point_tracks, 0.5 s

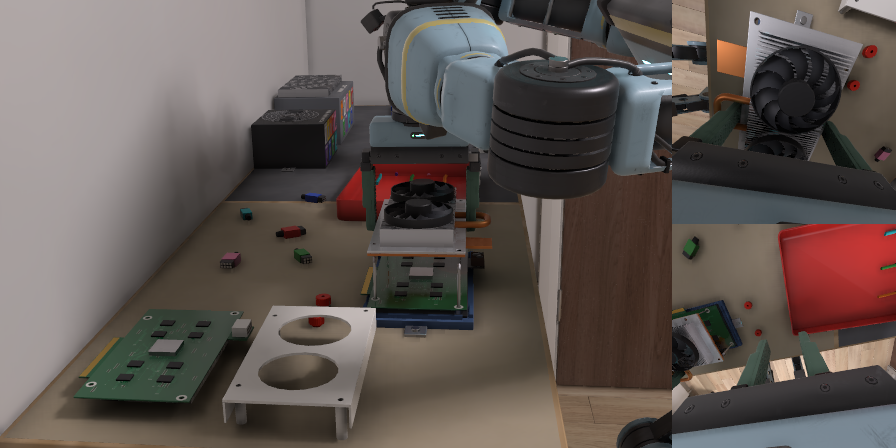R 134 -154 1247, 3 95 31, 15 -31 94, 39. L 100 -5 1037, 4 95 31, -99 -1 14, 106. Base. Camera 409, -4 -95 -31
0: (429.2, 28.9, 1.210)
1: (428.4, 119.0, 1.219)
2: (430.3, 110.8, 1.275)
10: (418.9, 118.3, 1.001)
11: (366.9, 218.1, 1.046)
12: (473.5, 218.7, 1.028)
base: (0.000, 0.000, 0.000)

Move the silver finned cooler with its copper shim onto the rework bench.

0: (429.6, 28.8, 1.210)
1: (428.7, 118.8, 1.219)
2: (430.6, 110.7, 1.275)
10: (424.3, 124.7, 0.948)
11: (374.4, 229.4, 0.993)
12: (476.2, 230.4, 0.977)
